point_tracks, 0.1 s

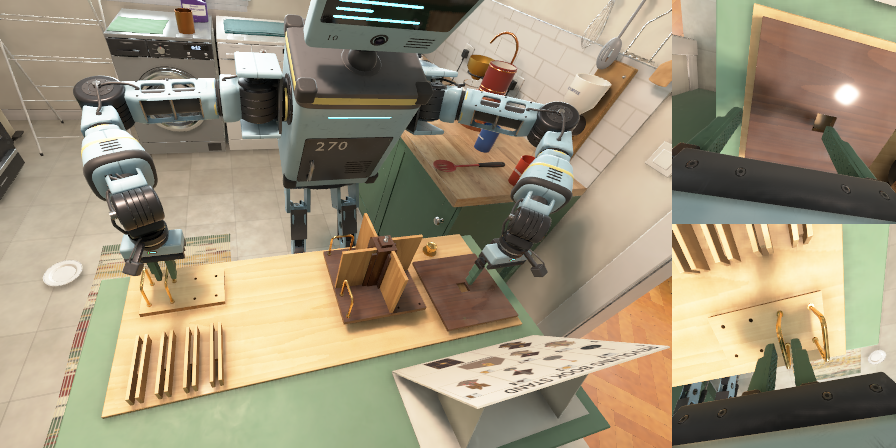R -394 116 743, -13 70 70, -96 10 -27, 20. L 426 148 899, -13 70 70, -96 9 -27, 104. Base. Camera 749, 13 -70 -70
0: (151.0, 238.5, 0.659)
1: (174.6, 271.8, 0.748)
2: (155.8, 274.2, 0.737)
10: (508.4, 247.9, 0.815)
11: (468.0, 278.6, 0.882)
12: (504.8, 272.8, 0.915)
base: (0.000, 0.000, 0.000)

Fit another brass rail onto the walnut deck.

0: (151.0, 238.5, 0.659)
1: (170.0, 272.4, 0.745)
2: (160.5, 273.6, 0.740)
